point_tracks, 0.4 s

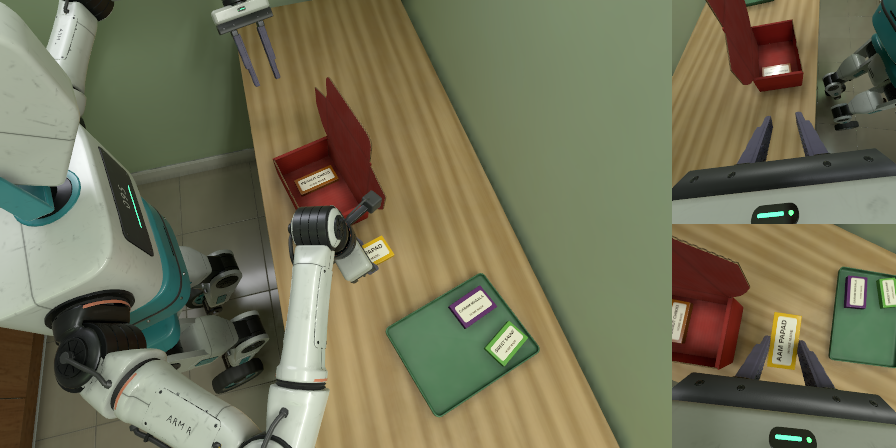R 59 68 741, 33 24 91, 48 79 -38, 51. L -176 -368 892, 29 80 52, -89 42 -16, 44. Base. Camera 1685, -3 -42 -91
0: (345.7, 245.0, 0.631)
1: (354.7, 241.9, 0.754)
2: (372.0, 270.0, 0.727)
10: (245.0, 24.0, 0.829)
11: (253.3, 80.9, 0.887)
12: (276.7, 71.9, 0.897)
base: (0.000, 0.000, 0.000)

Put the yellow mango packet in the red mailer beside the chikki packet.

0: (314.6, 192.8, 0.679)
1: (328.6, 198.3, 0.801)
2: (342.7, 222.8, 0.775)
10: (244.9, 24.0, 0.829)
11: (253.2, 80.9, 0.887)
12: (276.6, 71.9, 0.897)
